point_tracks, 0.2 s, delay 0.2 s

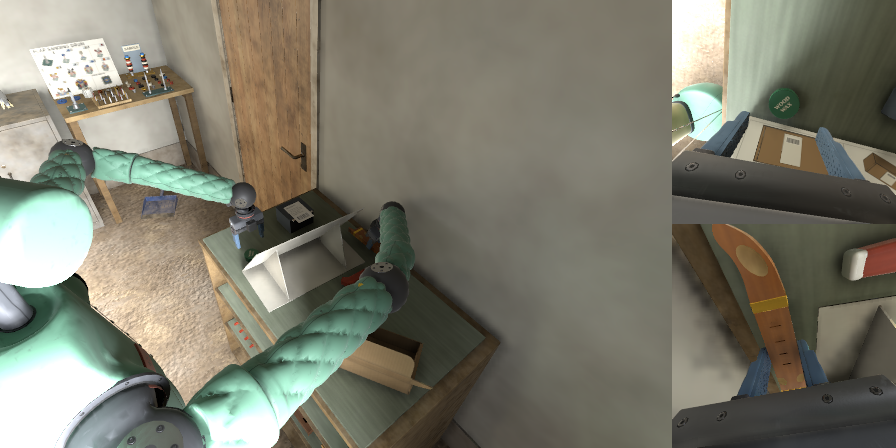R 146 76 1503, -24 53 81, -77 41 -49, 35. L -320 57 1423, -4 73 68, 79 -40 47, 86. Base. Camera 1135, 4 -73 -68
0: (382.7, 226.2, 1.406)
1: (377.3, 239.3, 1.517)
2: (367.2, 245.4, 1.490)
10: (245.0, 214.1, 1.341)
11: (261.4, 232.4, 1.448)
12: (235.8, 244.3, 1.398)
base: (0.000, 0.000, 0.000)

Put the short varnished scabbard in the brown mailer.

0: (384.6, 234.3, 1.329)
1: (377.3, 247.8, 1.438)
2: (368.8, 254.4, 1.412)
10: (245.0, 214.1, 1.340)
11: (261.4, 232.5, 1.447)
12: (235.7, 244.4, 1.397)
